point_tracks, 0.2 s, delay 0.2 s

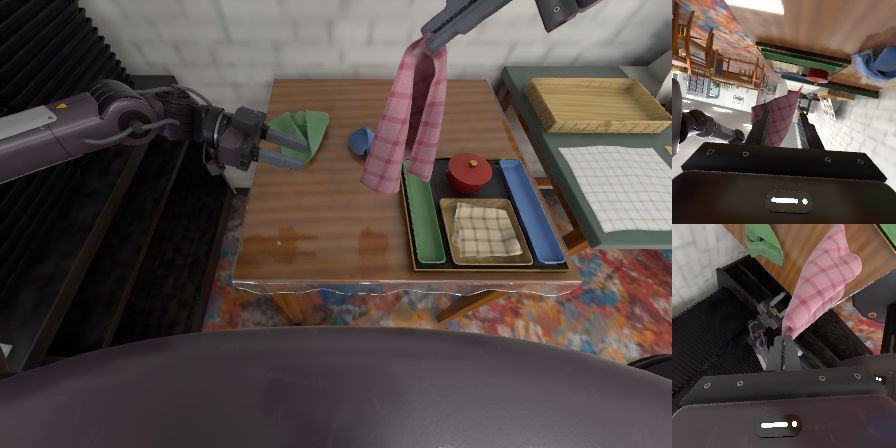R 103 -192 267, -67 23 71, 48 86 16, 2. L -69 -125 482, 94 27 19, 10 -79 60, 40. Base. Head 0 60. Camera 1248, 0 -50 -87
0: (601.8, -99.1, 0.182)
1: (432.6, 20.4, 0.265)
2: (441.7, 42.0, 0.269)
10: (229.3, 131.9, 0.459)
11: (299.9, 143.9, 0.501)
12: (293.6, 164.9, 0.464)
base: (0.000, 0.000, 0.000)
head: (0.000, 1.046)

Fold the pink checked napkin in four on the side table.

0: (592.5, -106.4, 0.186)
1: (429.1, 18.1, 0.268)
2: (441.1, 39.5, 0.276)
10: (229.3, 132.3, 0.460)
11: (299.8, 144.2, 0.501)
12: (293.6, 165.2, 0.465)
